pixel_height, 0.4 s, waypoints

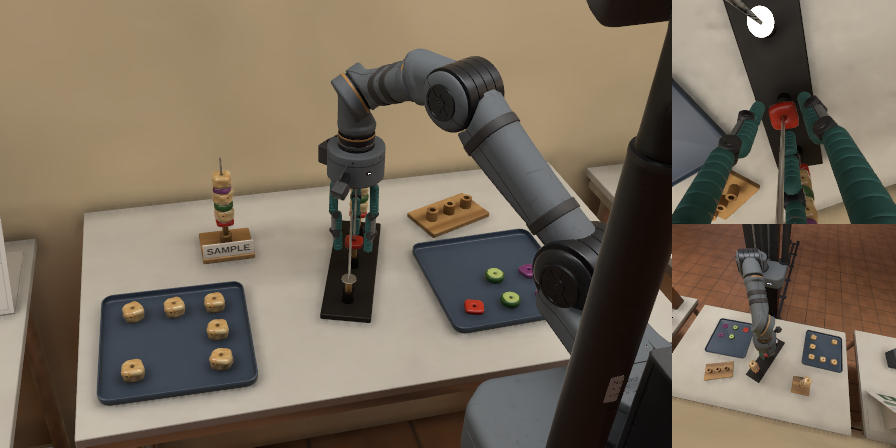R 51 863 1156, 1 100 -1, -91 1 -41, 48. Base. Camera 939, 1 58 81, 100 -2 0

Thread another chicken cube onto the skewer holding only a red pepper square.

R353226101500500500499 B500500500
